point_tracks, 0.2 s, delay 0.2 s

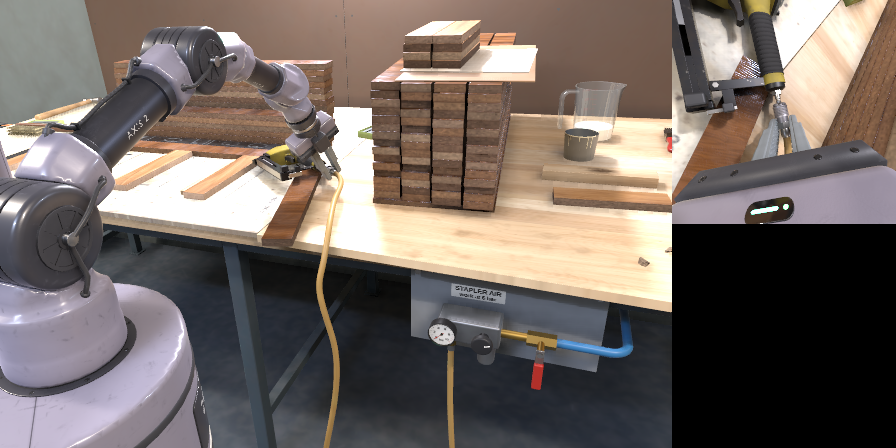R -12 -128 1280, 35 57 74, 73 -66 16, 19. Camera 1259, -6 -90 -43
0: (311.0, 134.9, 1.191)
1: (324.2, 174.7, 1.277)
2: (336.2, 164.3, 1.283)

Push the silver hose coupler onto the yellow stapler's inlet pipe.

0: (304.8, 131.8, 1.216)
1: (321.0, 168.4, 1.304)
2: (327.0, 163.2, 1.307)
